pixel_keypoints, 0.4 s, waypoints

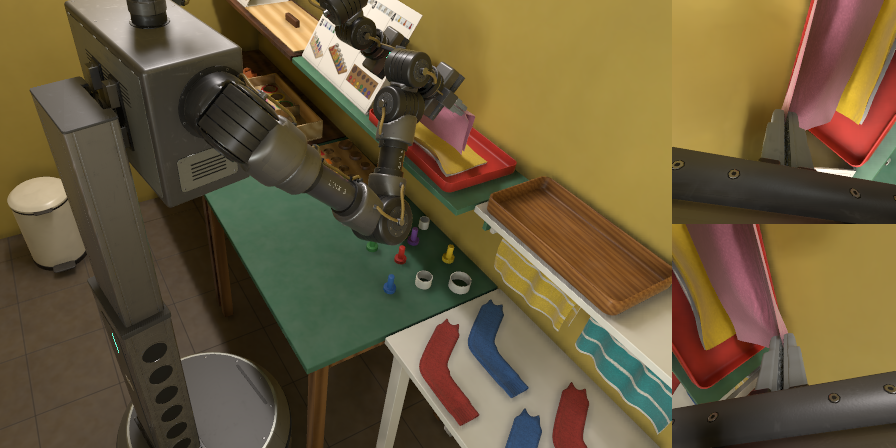R 283 -265 1252, 66 24 71, 57 -77 -28, 2. L 183 -390 1387, 67 24 71, -57 77 28, 2. Base. Camera 1155, 5 -75 -66

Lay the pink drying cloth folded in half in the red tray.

R635291549652332546658325548 L581238544601278542605272544 B500500500
